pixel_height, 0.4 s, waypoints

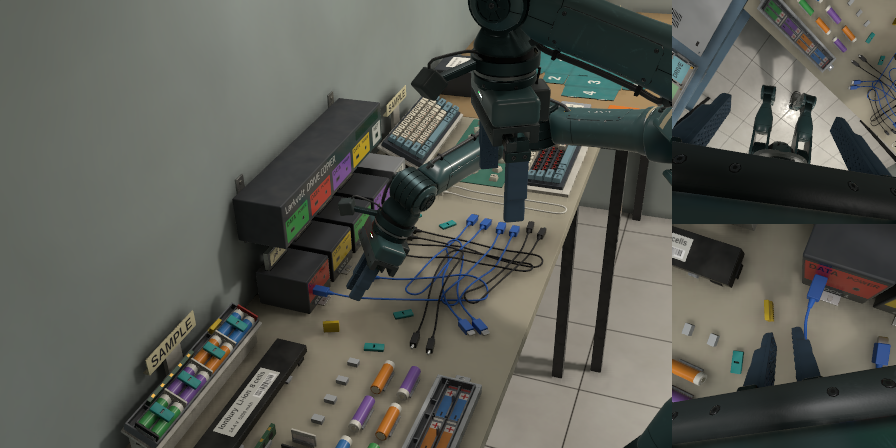R -28 846 1164, -51 86 -8, -15 0 99, 19. L 149 450 801, 0 100 0, -6 0 100, 110. Base. Camera 915, -4 52 85, 100 7 0

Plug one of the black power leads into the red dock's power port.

R376295067500446500500 B500500500
